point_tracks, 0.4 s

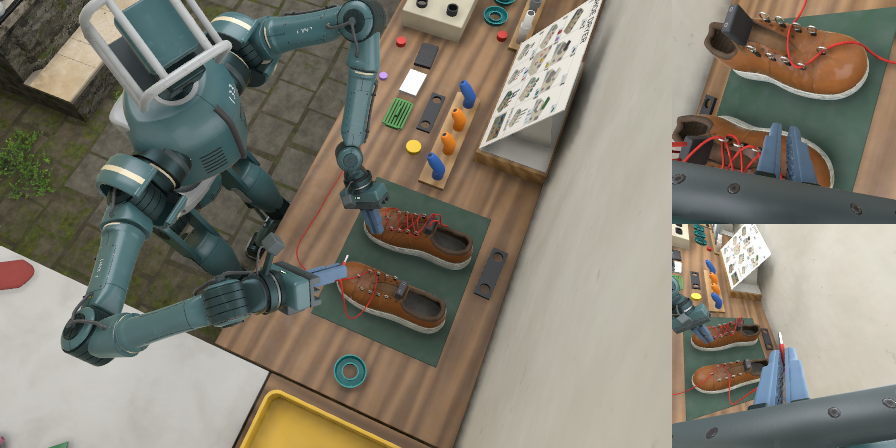R 2 81 960, 80 -18 57, 60 18 -78, 5. L 102 11 1406, 34 82 45, -78 -1 62, 8. Base. Camera 1392, -2 -43 -90
0: (276.0, 287.6, 0.891)
1: (331.7, 268.7, 0.969)
2: (340.4, 272.2, 0.950)
10: (360.1, 186.8, 1.352)
11: (371.0, 227.3, 1.415)
12: (380.1, 227.6, 1.397)
base: (0.000, 0.000, 0.000)

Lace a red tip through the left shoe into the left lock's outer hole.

0: (280.2, 304.1, 0.985)
1: (328.5, 285.6, 1.067)
2: (335.4, 288.5, 1.053)
10: (360.1, 186.8, 1.352)
11: (370.8, 227.4, 1.415)
12: (380.3, 227.6, 1.397)
